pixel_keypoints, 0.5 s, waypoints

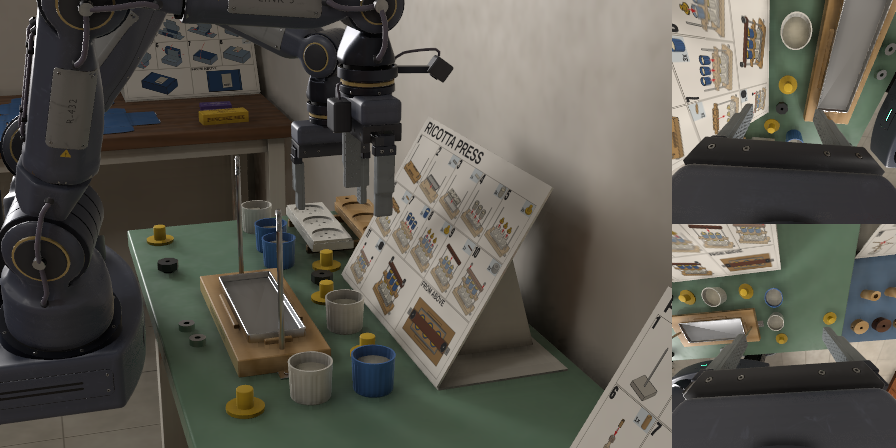R 37 -40 1235, 0 95 32, 28 31 -91, 110. L -7 -40 1592, 1 95 33, -96 10 -26, 87. Base. Camera 645, 0 -95 -32

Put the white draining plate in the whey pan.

R530302500514428500547473500 L501276605472384604532377602 B500500500
